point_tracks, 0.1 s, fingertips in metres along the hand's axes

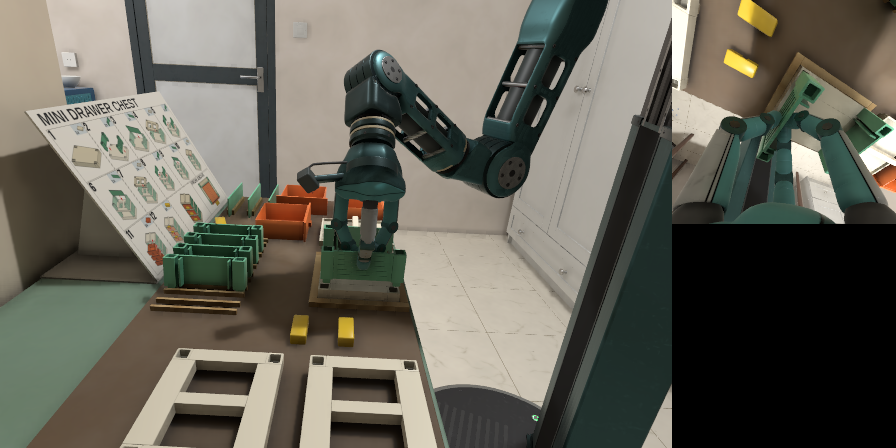R 39 45 564, -5 93 37, 2 -37 93, 0, tips 0 -11 152, 6 3 150, -5 3 151. Base. Camera 345, 5 -93 -38
0: (369.2, 172.9, 0.519)
1: (362.5, 258.1, 0.555)
2: (361.9, 251.8, 0.574)
3 thumb: (0.000, -0.011, 0.152)
4 index: (0.006, 0.003, 0.150)
5 middle: (-0.005, 0.003, 0.151)
base: (0.000, 0.000, 0.000)

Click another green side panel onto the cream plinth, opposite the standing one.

0: (368.1, 174.7, 0.521)
1: (362.4, 263.9, 0.545)
2: (361.0, 249.0, 0.588)
3 thumb: (0.000, 0.014, 0.135)
4 index: (-0.022, -0.012, 0.127)
5 middle: (0.023, -0.013, 0.126)
